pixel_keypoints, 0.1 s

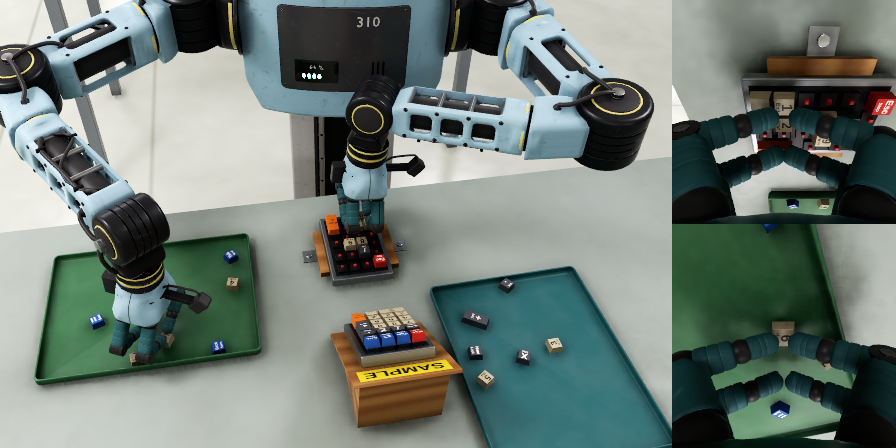R -256 160 947, -8 70 71, -25 67 -70, 6, tips 19 -11 108, 19 11 108, -19 9 107, -19 -9 107. L 32 0 1076, -9 73 68, 17 69 -71, 6, tips 19 11 109, 19 -11 109, -19 -7 110, -19 7 110. Base. Camera 781, 0 -72 -70

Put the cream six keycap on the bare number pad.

R307586499320660497314677502t500503499i500496498m500499500r500502499 L528413502520507504518494500t500495496i500508495m500506494r500494494 B500500500
